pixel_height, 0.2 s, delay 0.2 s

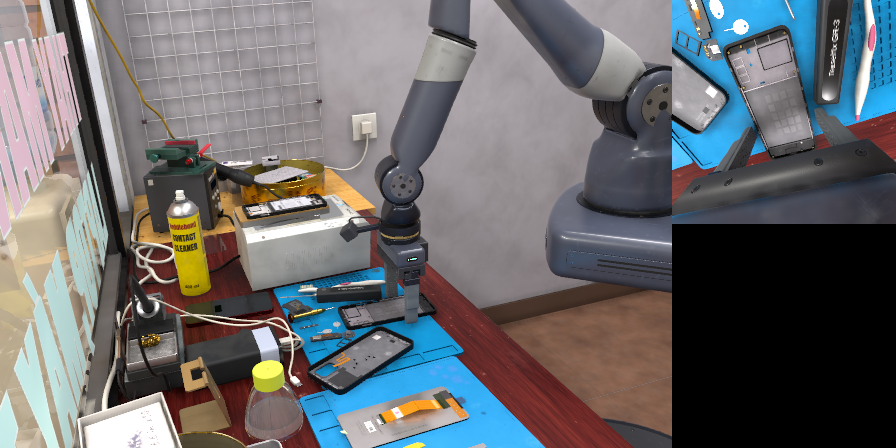R 80 500 904, -1 100 0, -25 0 97, 87. Camera 517, -2 36 93, 100 7 0

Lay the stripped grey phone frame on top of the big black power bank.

R400301018500500500493
